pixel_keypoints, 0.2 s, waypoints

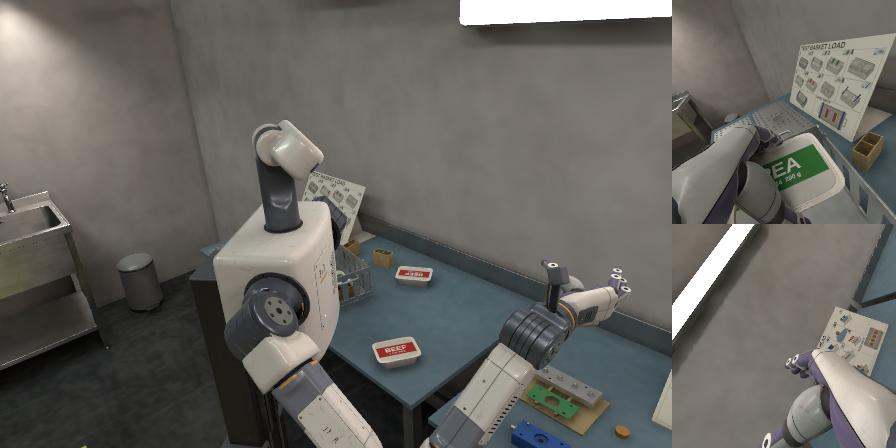R 441 82 859, 23 -47 85, 97 14 -19, 96, tips 15 -12 123, 21 106 124, 4 106 125, -13 107 122, -28 104 102. L -94 50 1942, 32 69 65, 47 49 -74, 90, tips 16 9 123, 21 -99 125, 4 -91 126, -12 -94 121, -28 -106 101. Base. Camera 1013, -9 -91 -41

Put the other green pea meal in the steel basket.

R759629500 L466495505482534508471516502t500484503i499515502m500504500r499503501 B500500500
